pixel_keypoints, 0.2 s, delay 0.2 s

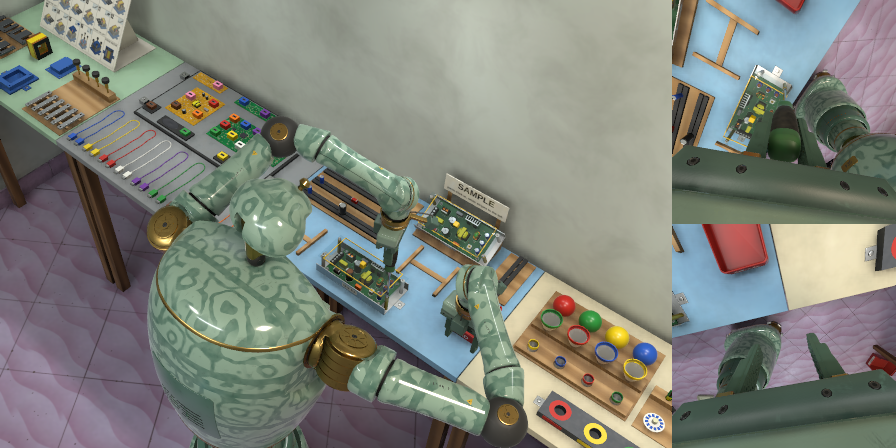R 285 261 1697, -2 66 75, 77 49 -41, 58. L 131 74 1793, -2 67 74, -38 68 -63, 29. Base. Camera 1602, 2 -67 -75

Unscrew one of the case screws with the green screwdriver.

R632624500610656500638684500 L557497499558555502549539497 B500500500
